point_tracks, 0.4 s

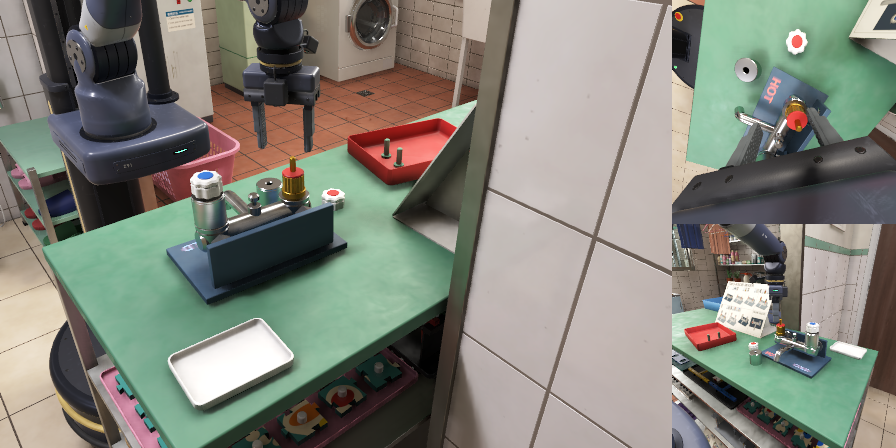R -83 -135 916, 0 84 54, 98 10 -15, 66. Base. Camera 552, 1 -84 -54
0: (280.2, 67.8, 0.851)
1: (258.8, 138.6, 0.923)
2: (310.1, 142.5, 0.910)
base: (0.000, 0.000, 0.000)

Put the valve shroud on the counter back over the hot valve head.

0: (271.6, 78.1, 0.902)
1: (250.3, 147.7, 0.962)
2: (300.7, 145.2, 0.971)
